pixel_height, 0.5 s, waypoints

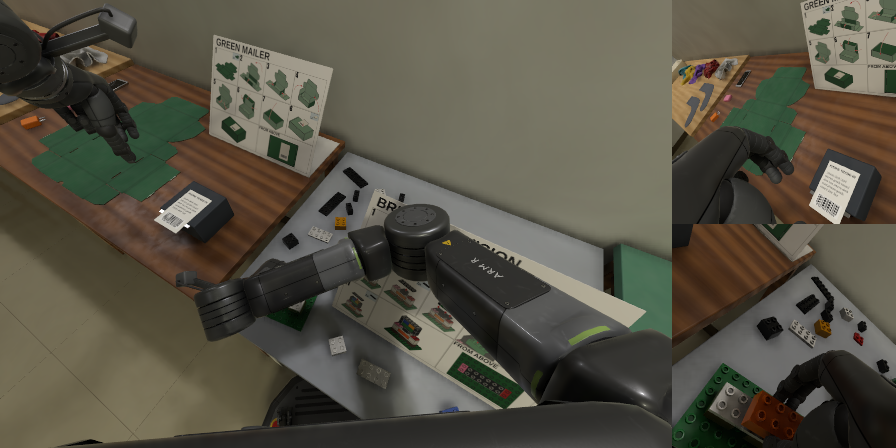R -132 579 233, -1 100 1, 38 -1 92, 26, tips 15 26 124, 23 67 125, 7 67 125, -10 43 56, -22 41 51. L -328 272 352, 0 100 0, 45 0 -89, 45, tips 15 -17 124, 24 -77 126, 6 -76 125, -10 -40 67, -22 -39 60. Base. Camera 635, 0 81 59, 100 -1 0

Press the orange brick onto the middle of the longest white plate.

R275290052500500500486t503530489i499483495m499485494r500499500l501500500 L125142363499501500501t500500500i500500500m500499501r500500500l500500500 B500500499
